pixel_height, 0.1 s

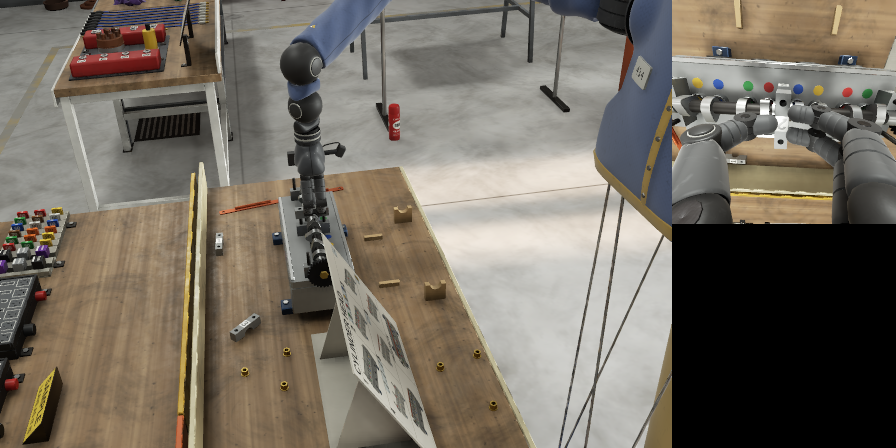R -103 899 1535, 0 100 1, 14 1 -99, 10, tips 0 -19 159, 15 14 161, -15 14 161. Base. Camera 1081, -3 52 85, 100 5 0

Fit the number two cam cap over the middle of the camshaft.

R313209177500500500490t500512493i500491495m500491495 B500500500
